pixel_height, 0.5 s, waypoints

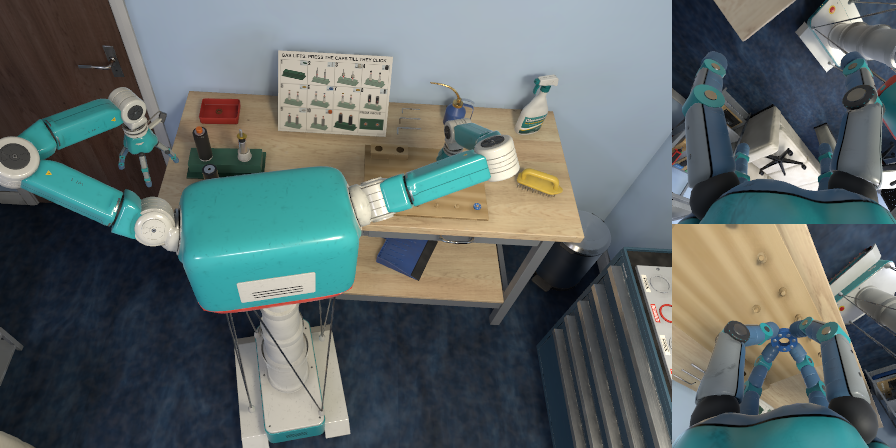R 396 1373 1136, 0 100 1, -98 0 -18, 20, tips 0 -16 122, 17 0 122, 0 17 123, -17 0 122. L -485 1160 988, -1 100 0, 98 1 19, 126, tips 0 73 123, 73 0 123, 0 -73 123, -73 0 123. Base. Camera 1552, 2 83 56, 100 -3 0

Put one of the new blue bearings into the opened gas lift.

R409151286499499501485t500510495i485500493m500484492r515500492 L148162392 B500500500
